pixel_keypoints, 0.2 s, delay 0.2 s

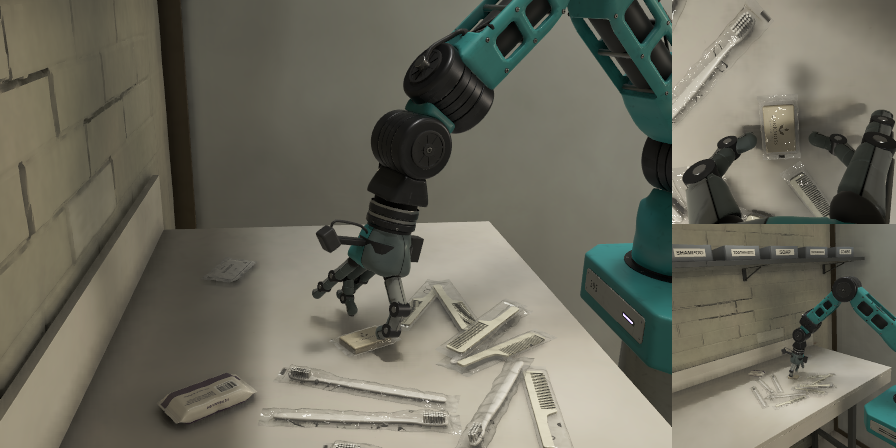R 35 123 855, -23 95 20, -54 -29 79, 49, tips 0 -34 112, 19 84 110, 0 30 110, -19 84 111. Camera 416, 0 -95 -32

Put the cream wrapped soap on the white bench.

R550514498544671495510635500t500501498i500501499m500502501r500503497
